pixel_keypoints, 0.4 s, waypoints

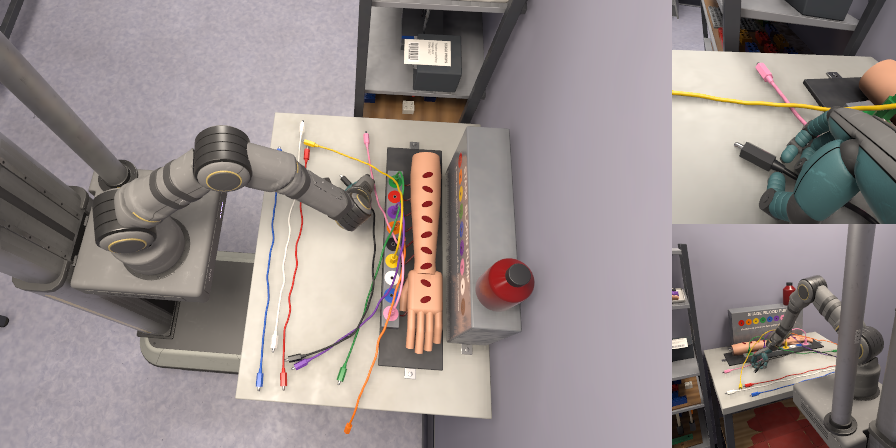R 38 -89 1188, -36 3 93, 76 -57 32, 6, tips 14 26 90, 15 52 91, 5 36 62. Base. Camera 1901, -1 -35 -94

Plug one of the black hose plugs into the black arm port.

R534437502511448503516442501t500505500i500495501m500500500 B500500500
